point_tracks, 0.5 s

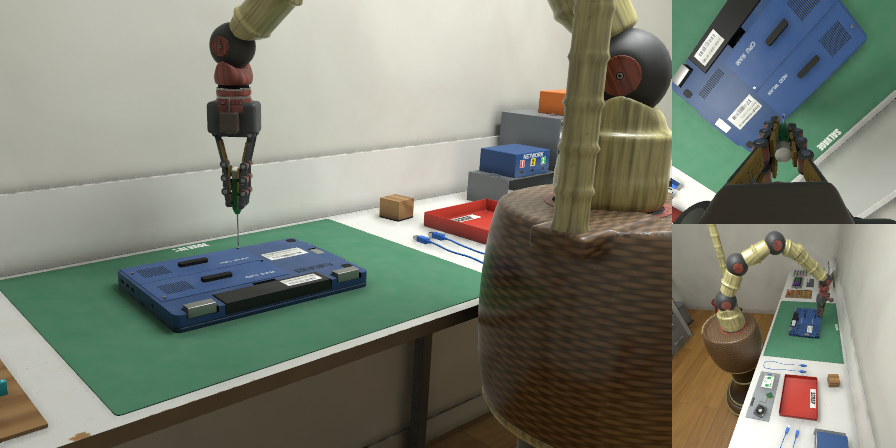R -189 -52 1331, -1 96 27, -99 -4 11, 13. Base. Camera 448, 2 -96 -27
0: (233.8, 132.4, 1.299)
1: (243.8, 195.9, 1.329)
2: (226.9, 195.2, 1.333)
base: (0.000, 0.000, 0.000)

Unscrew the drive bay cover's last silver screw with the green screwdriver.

0: (235.1, 132.2, 1.300)
1: (237.2, 196.5, 1.323)
2: (235.7, 194.2, 1.342)
